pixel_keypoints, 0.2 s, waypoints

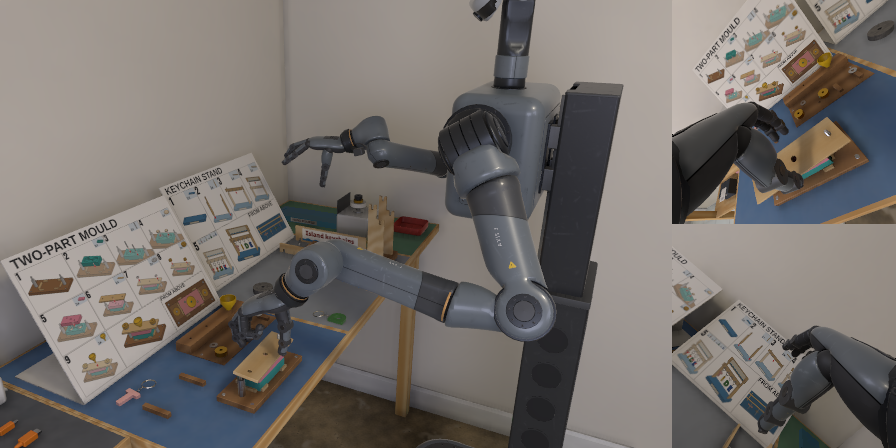R -86 -146 1509, -50 76 41, -84 -54 -1, 96, tips 17 -13 122, 29 106 123, 6 107 125, -18 107 121. L -141 230 1055, -8 94 33, 93 19 -31, 63, tips 17 -7 124, 27 -86 125, 6 -86 124, -13 -40 66. Camera 682, 1 -93 -36

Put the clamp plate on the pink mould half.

R489366500t500500500i500500500m500500500r500500500 L430591503445683501410668499t500499500i500499500m500500500r500500500
